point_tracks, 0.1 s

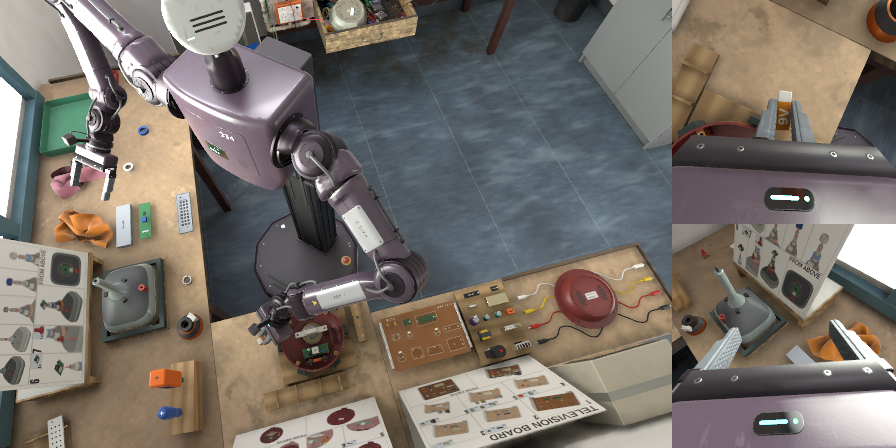R -732 -104 1124, -33 92 22, -90 -38 21, 110. L -214 341 1136, -40 64 66, -57 -74 36, 16. Base. Camera 1255, -3 -42 -91
0: (96.9, 149.5, 1.097)
1: (106.0, 196.1, 1.110)
2: (72.6, 180.5, 1.137)
10: (275.9, 317.6, 1.057)
11: (261.0, 331.4, 1.142)
12: (267.0, 341.5, 1.129)
base: (0.000, 0.000, 0.000)

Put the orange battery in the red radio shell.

0: (97.0, 149.4, 1.098)
1: (106.0, 196.0, 1.111)
2: (72.6, 180.3, 1.138)
10: (283.0, 313.8, 1.056)
11: (270.4, 333.2, 1.134)
12: (274.7, 338.1, 1.128)
